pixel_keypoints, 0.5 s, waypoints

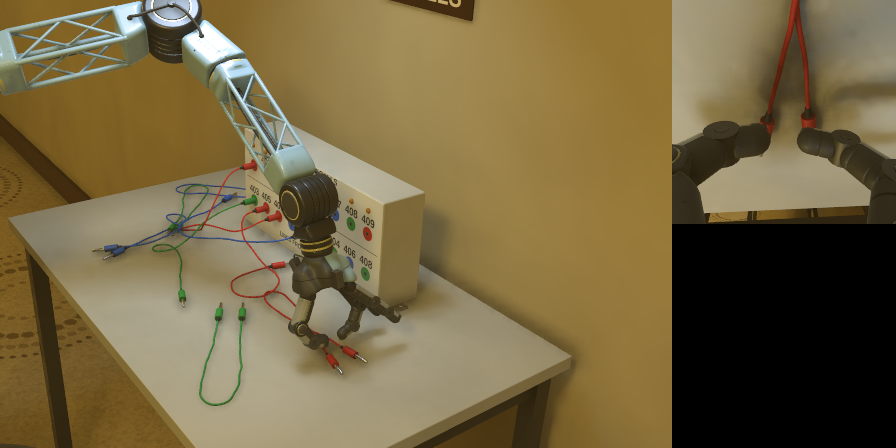R -4 220 1520, 16 95 25, 83 -27 48, 21, tips 0 -23 158, 30 124 157, 0 21 160, -30 125 157. Base. Camera 888, 3 -90 -43

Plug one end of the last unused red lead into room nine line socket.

R479610504482704504498694502t500500500i500500500m500500500r500500500 B501500500
